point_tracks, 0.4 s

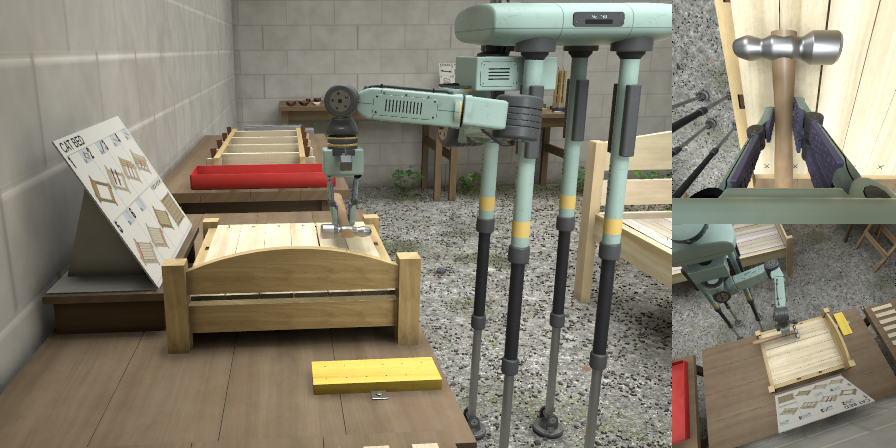R 15 -15 1383, 1 98 22, -100 3 -7, 22. Base. Camera 489, -1 -96 -26
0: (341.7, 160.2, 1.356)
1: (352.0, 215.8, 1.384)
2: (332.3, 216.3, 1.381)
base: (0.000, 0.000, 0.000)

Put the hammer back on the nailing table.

0: (341.3, 135.6, 1.336)
1: (347.9, 193.1, 1.354)
2: (338.4, 193.3, 1.355)
